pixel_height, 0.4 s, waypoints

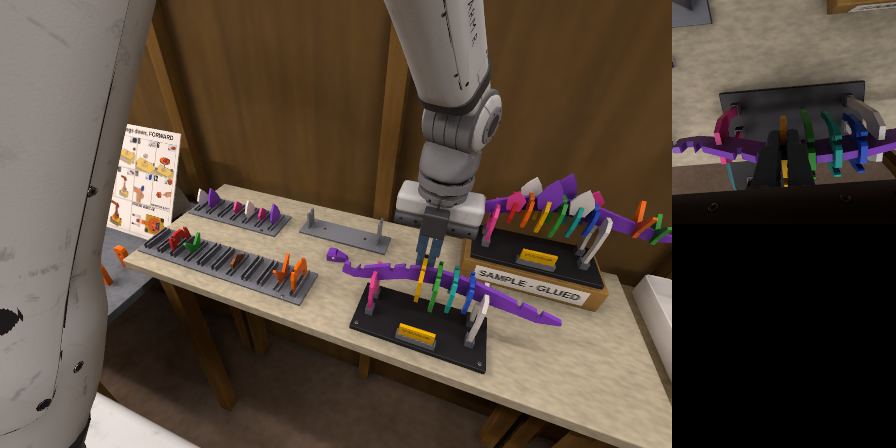R 144 347 363, 0 100 -1, 93 0 -37, 5. Base. Camera 471, 0 61 79, 100 -1 0

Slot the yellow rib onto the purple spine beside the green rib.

R424262114500500500495 B500500500
